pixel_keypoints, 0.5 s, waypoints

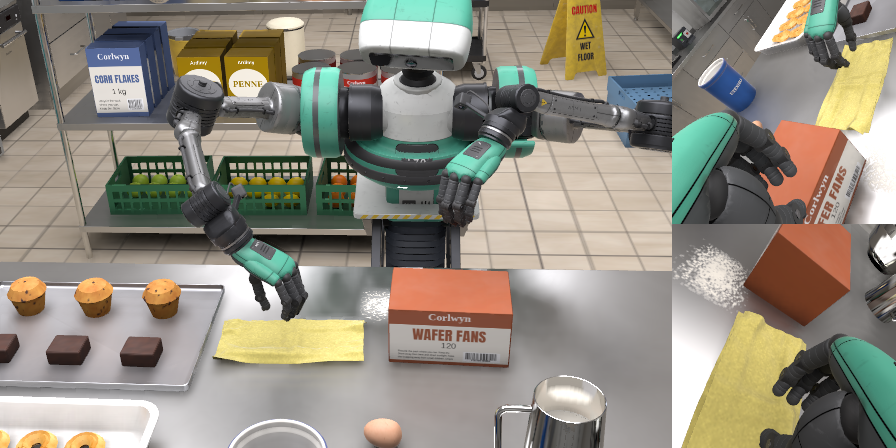R -100 140 1406, 3 87 49, 97 9 -21, 30, tips 15 25 124, 21 69 126, 4 70 125, -13 70 122, -28 71 109. L 209 -17 1409, -7 91 40, 73 -22 64, 20, tips 15 -29 124, 21 -64 125, 4 -65 126, -13 -64 122, -27 -67 109. Camera 872, -4 -88 -48

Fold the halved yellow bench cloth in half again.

R444556509433643507465644511t500500500i500500500l500500500 L628385500t500500500m500500500l499500500
